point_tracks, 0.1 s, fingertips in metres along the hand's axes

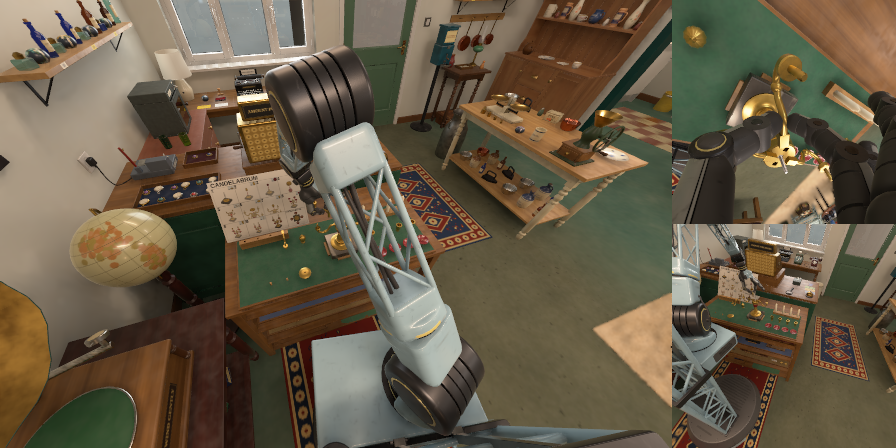R -55 -68 977, 29 49 82, 62 -75 23, 2, tips 0 -13 175, 30 95 176, 0 12 178, -30 99 175. Base. Head -8 49. Camera 910, 0 -66 -75
0: (312.0, 190.5, 0.878)
1: (320.7, 209.2, 0.974)
2: (323.9, 205.6, 0.979)
3 thumb: (0.000, -0.013, 0.175)
4 index: (0.030, 0.095, 0.176)
5 middle: (0.000, 0.012, 0.178)
6 ring: (-0.030, 0.099, 0.175)
base: (0.000, 0.000, 0.000)
head: (-0.140, 0.854)

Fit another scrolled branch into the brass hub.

0: (318.1, 186.2, 0.883)
1: (326.9, 206.3, 0.974)
2: (330.5, 203.6, 0.976)
3 thumb: (0.000, 0.010, 0.164)
4 index: (0.030, 0.094, 0.176)
5 middle: (0.000, -0.022, 0.158)
head: (-0.142, 0.854)
